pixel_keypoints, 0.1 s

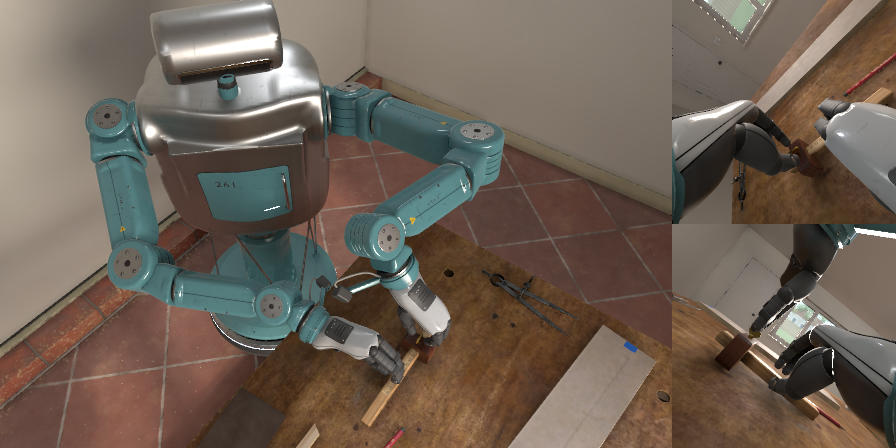R 92 249 820, 62 69 37, 58 -9 -81, 16, tips 15 31 124, 21 62 126, 4 62 125. L 143 187 816, 7 57 82, -80 -46 39, 7, tips 15 -31 125, 15 -63 125, 6 -43 74. Camera 1685, 0 -64 -77

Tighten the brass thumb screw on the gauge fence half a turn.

R511655507547717504559721509t500500500i500500499m500500500 L588621507574659508591674505t500500500i500500501m500500500
